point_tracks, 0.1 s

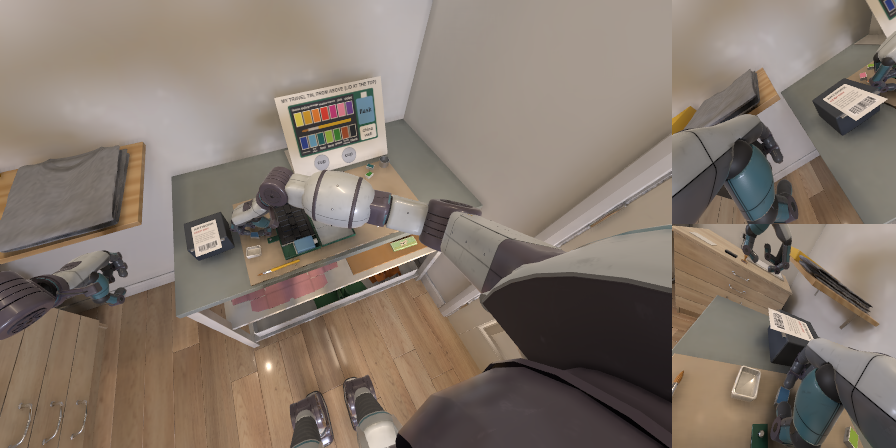R -276 33 835, -2 55 83, -100 -5 1, 11, tips 25 35 133, 26 80 135, 9 53 89. L -557 159 641, 0 56 83, 38 77 -52, 17, tips 24 -32 133, 26 -84 135, 8 -54 93. Camera 733, 0 -55 -83
0: (244.0, 211.9, 0.735)
1: (258.9, 232.8, 0.835)
2: (249.8, 232.4, 0.835)
3: (0.025, 0.035, 0.133)
4: (0.026, 0.080, 0.135)
5: (0.009, 0.053, 0.089)
10: (83.4, 264.2, 0.541)
11: (122.1, 289.8, 0.631)
12: (123.1, 277.2, 0.650)
13: (0.024, -0.032, 0.133)
14: (0.026, -0.084, 0.135)
15: (0.008, -0.054, 0.093)

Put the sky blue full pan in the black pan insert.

0: (245.3, 205.6, 0.723)
1: (259.0, 226.6, 0.825)
2: (253.0, 226.6, 0.825)
3: (0.025, 0.040, 0.132)
4: (0.027, 0.075, 0.134)
5: (0.009, 0.053, 0.085)
10: (83.4, 264.2, 0.541)
11: (122.1, 289.9, 0.631)
12: (123.1, 277.2, 0.650)
